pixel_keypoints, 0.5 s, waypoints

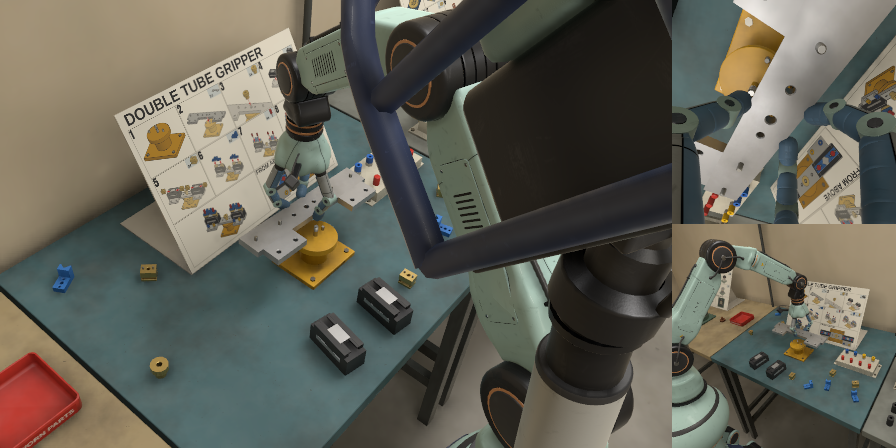R -62 -37 1153, -8 73 67, -77 -47 43, 43, tips 0 -38 147, 20 16 144, -19 16 144. Base. Camera 889, 8 -72 -69

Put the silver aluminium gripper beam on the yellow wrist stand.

R467385501475477505454458499t500519494i499487498m501488498 B500500500
